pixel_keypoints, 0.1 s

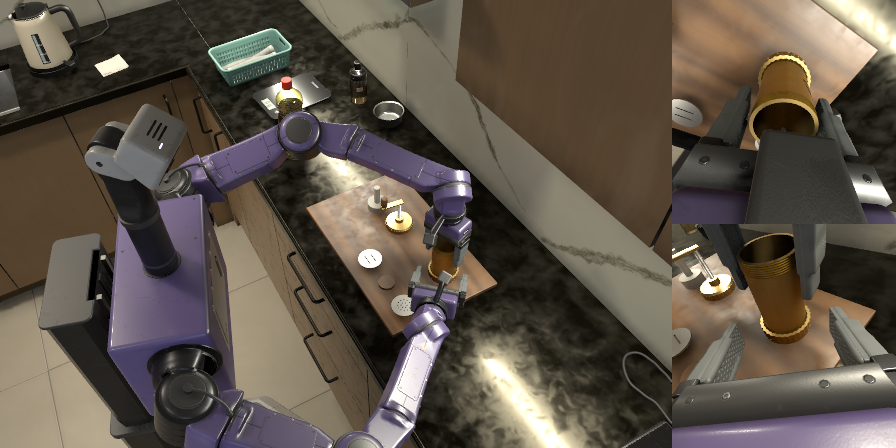R 242 123 1388, 29 -45 84, 96 17 -24, 94. L 254 64 1403, 7 67 74, 71 49 -50, 70. Base. Camera 1193, -7 -67 -74

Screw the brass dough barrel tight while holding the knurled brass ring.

R598605537582557534630571534 L611488500627539514588540486 B500500500
